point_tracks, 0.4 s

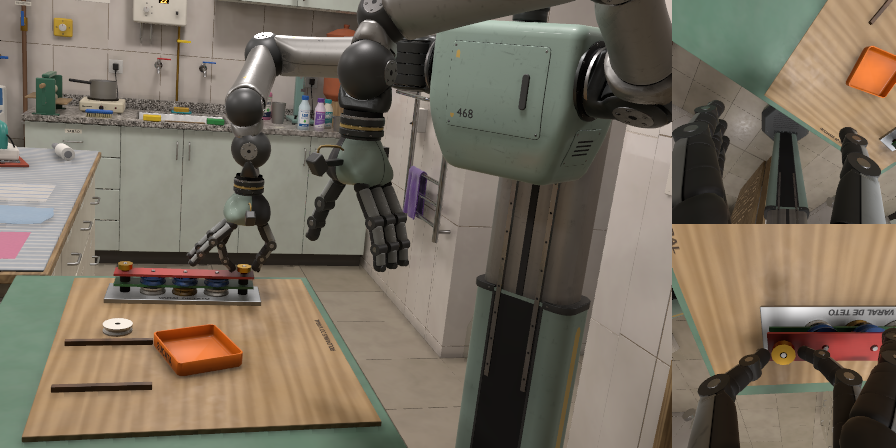R -185 80 1449, -9 97 24, -96 -2 -27, 31, tips 0 -25 144, 23 102 129, 0 24 147, -23 103 129. L 21 26 992, -8 97 24, -70 -23 67, 126, tips 0 76 145, 23 -74 147, 0 -74 147, -23 -74 147. Base. Camera 527, 9 -97 -24
0: (246.6, 204.7, 1.419)
1: (255.7, 262.9, 1.455)
2: (230.3, 262.7, 1.442)
3: (0.000, -0.025, 0.144)
4: (0.023, 0.102, 0.129)
5: (0.000, 0.024, 0.147)
6: (-0.023, 0.103, 0.129)
10: (358.0, 155.6, 0.963)
11: (313.6, 229.4, 1.041)
12: (390.1, 255.8, 0.943)
13: (0.000, 0.076, 0.145)
14: (0.023, -0.074, 0.147)
15: (0.000, -0.074, 0.147)
16: (-0.023, -0.074, 0.147)
base: (0.000, 0.000, 0.000)

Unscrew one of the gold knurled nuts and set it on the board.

0: (246.3, 204.7, 1.419)
1: (254.5, 262.8, 1.455)
2: (231.1, 262.8, 1.442)
3: (0.000, -0.022, 0.146)
5: (0.000, 0.020, 0.147)
6: (-0.023, 0.102, 0.130)
10: (358.0, 155.6, 0.963)
11: (313.5, 229.3, 1.041)
12: (389.9, 255.9, 0.943)
